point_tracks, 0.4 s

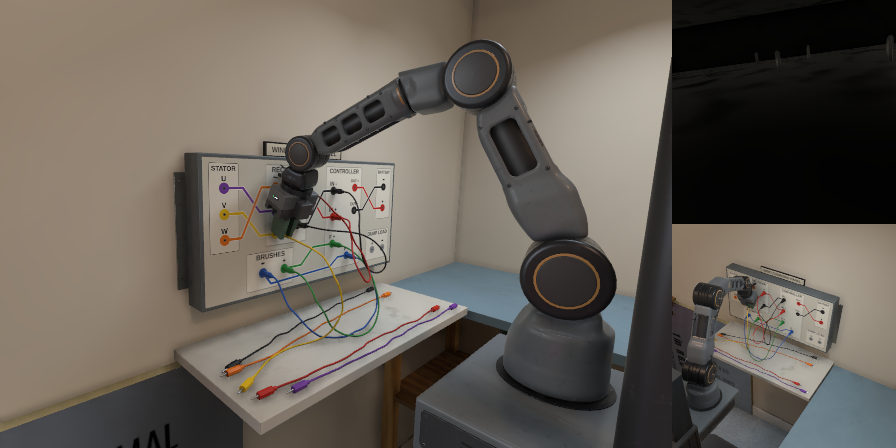R -120 14 828, -34 84 43, 67 -10 73, 12. Base. Camera 378, 3 -99 -15
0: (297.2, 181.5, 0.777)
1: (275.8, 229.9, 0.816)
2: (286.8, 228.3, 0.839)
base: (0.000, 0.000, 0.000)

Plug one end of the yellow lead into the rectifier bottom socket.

0: (297.1, 181.5, 0.777)
1: (273.1, 230.3, 0.812)
2: (289.4, 227.9, 0.846)
